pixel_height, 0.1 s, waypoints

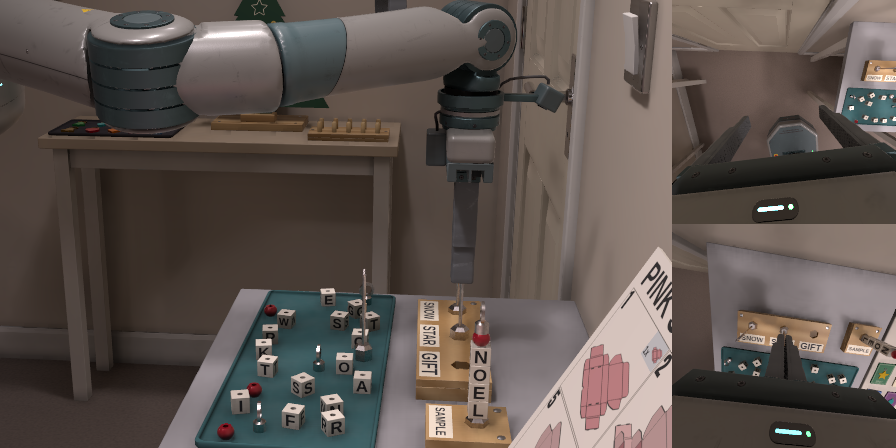R 143 363 1005, 0 100 0, -9 0 -100, 2. L 80 154 1449, 0 100 0, 9 0 -100, 128. Camera 468, 0 29 96, 100 0 0

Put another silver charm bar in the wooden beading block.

R461274100499500500498 L388037314500500500500
